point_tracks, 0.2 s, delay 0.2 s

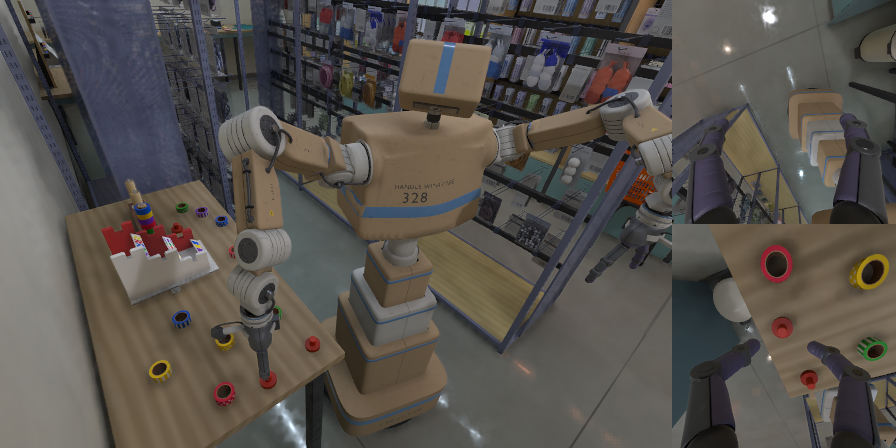R -158 293 734, -5 79 61, -27 -60 76, 55, tips 0 -36 146, 0 36 147. L 658 110 801, -5 80 60, -94 17 -30, 126, tips 0 75 146, 0 -74 147. Base. Camera 772, 5 -80 -60
0: (257.5, 324.0, 0.661)
1: (264.2, 374.0, 0.705)
2: (260.5, 342.9, 0.762)
3: (0.000, -0.036, 0.146)
4: (0.000, 0.036, 0.147)
10: (642.8, 229.9, 0.729)
11: (590.8, 276.4, 0.779)
12: (633.5, 263.2, 0.823)
13: (0.000, 0.075, 0.146)
14: (0.000, -0.074, 0.147)
base: (0.000, 0.000, 0.000)

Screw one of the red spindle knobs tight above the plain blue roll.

0: (259.4, 325.8, 0.662)
1: (266.3, 375.9, 0.706)
2: (262.3, 344.6, 0.763)
10: (642.6, 229.6, 0.729)
11: (590.6, 276.1, 0.779)
12: (633.3, 263.0, 0.823)
